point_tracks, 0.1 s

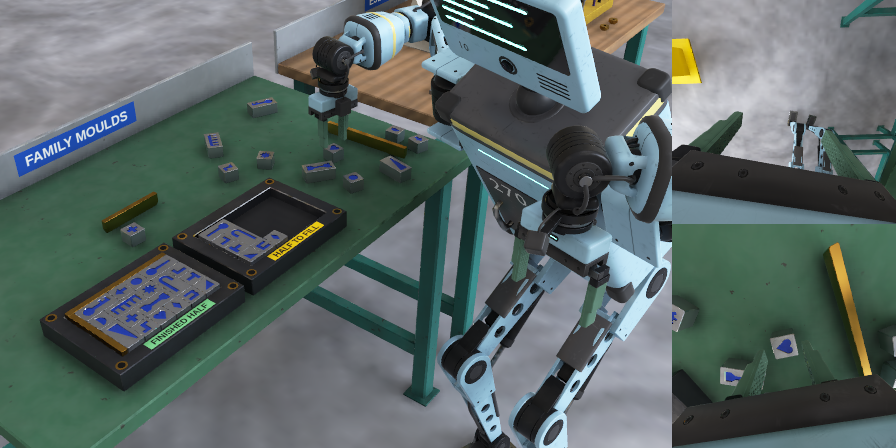R -7 -202 1929, 0 82 57, 75 -38 55, 48. L 296 95 1123, 0 82 57, -60 -46 65, 110. Base. Camera 997, 0 -82 -57
0: (332.3, 90.8, 1.860)
1: (321.1, 142.0, 1.910)
2: (342.9, 132.6, 1.948)
10: (565.7, 220.4, 1.054)
11: (516.1, 269.0, 1.165)
12: (589.7, 317.8, 1.080)
base: (0.000, 0.000, 0.000)

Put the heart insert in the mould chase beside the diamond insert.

0: (332.1, 97.0, 1.870)
1: (321.1, 147.8, 1.920)
2: (342.7, 138.3, 1.958)
10: (565.7, 220.3, 1.054)
11: (516.0, 268.9, 1.165)
12: (589.7, 317.7, 1.080)
